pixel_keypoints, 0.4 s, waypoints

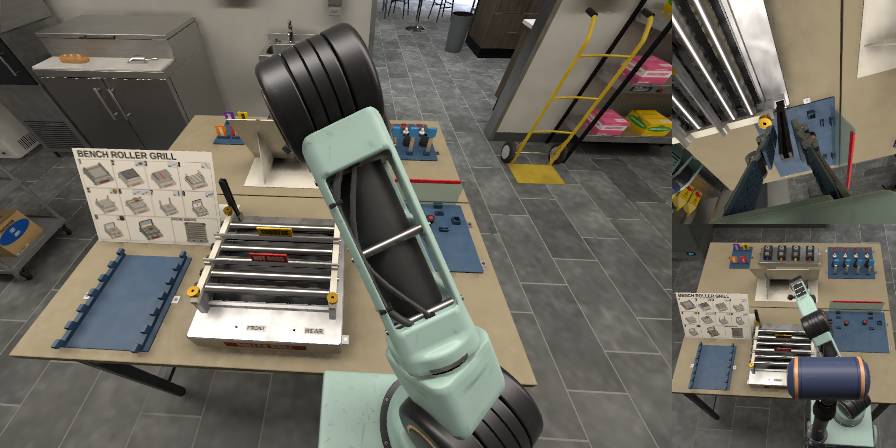R 4 -85 755, 30 63 72, 5 -76 64, 28. Base. Head 3 50. Camera 717, 0 -65 -76

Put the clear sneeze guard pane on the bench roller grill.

R486387466500453464501432474 B500500500
